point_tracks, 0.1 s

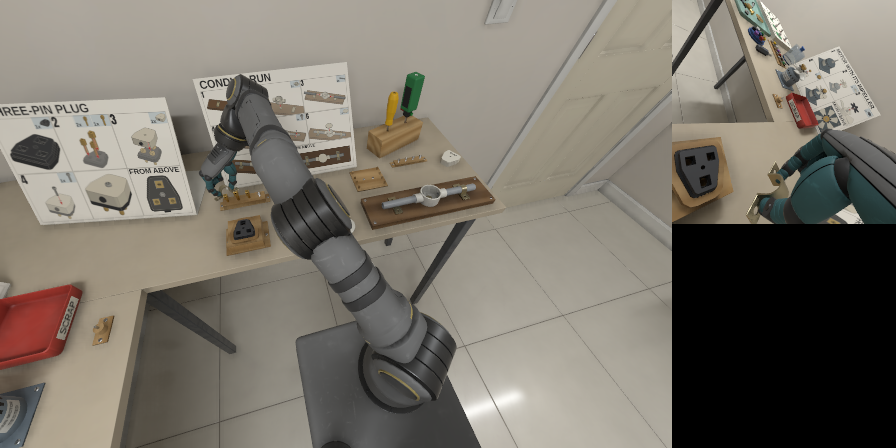R -263 -81 608, -12 53 84, -74 52 -43, 11, tips 13 22 104, 13 54 105, 5 37 53. Base. Head -16 53. Camera 578, 0 -60 -80
0: (208.3, 149.4, 0.507)
1: (229.0, 185.5, 0.615)
2: (216.9, 191.6, 0.601)
3: (0.013, 0.022, 0.104)
4: (0.013, 0.054, 0.105)
5: (0.005, 0.037, 0.053)
base: (0.000, 0.000, 0.000)
head: (-0.272, 0.923)

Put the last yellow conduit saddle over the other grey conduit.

0: (222.6, 145.9, 0.512)
1: (243.4, 185.0, 0.615)
2: (235.2, 188.3, 0.609)
3: (0.014, 0.033, 0.102)
4: (0.015, 0.044, 0.102)
5: (0.005, 0.038, 0.053)
head: (-0.274, 0.923)
